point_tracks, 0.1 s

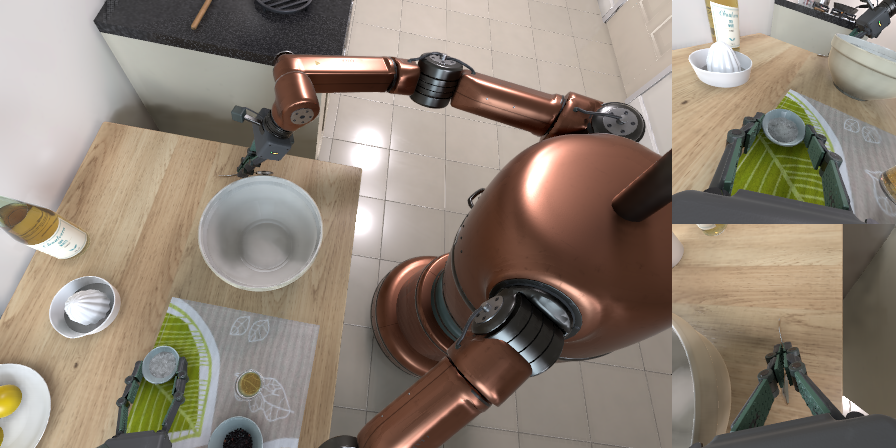R -232 -137 825, -59 39 70, -21 -92 34, 2. L -355 297 657, -13 -64 76, 99 -4 14, 69. Camera 782, 11 -37 -92
0: (264.1, 142.2, 0.740)
1: (243.8, 172.8, 0.821)
2: (242.8, 165.3, 0.829)
10: (140.1, 437.6, 0.567)
11: (182.4, 367.7, 0.664)
12: (135.3, 372.3, 0.651)

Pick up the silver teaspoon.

0: (289.8, 141.6, 0.745)
1: (266.9, 169.6, 0.829)
2: (266.8, 162.9, 0.836)
10: (140.2, 437.7, 0.567)
11: (180.9, 367.9, 0.663)
12: (136.8, 372.3, 0.651)
